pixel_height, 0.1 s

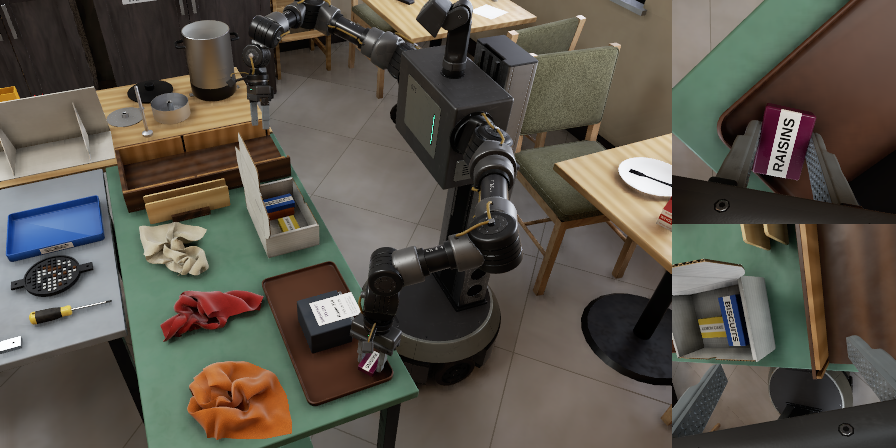R -241 984 1583, 2 90 -43, -41 40 82, 110. L 86 1173 812, -8 99 -12, -85 0 53, 41. Base. Camera 1202, 0 67 75, 100 0 0

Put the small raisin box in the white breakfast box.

R259122218 L371348079500500500493 B500500500
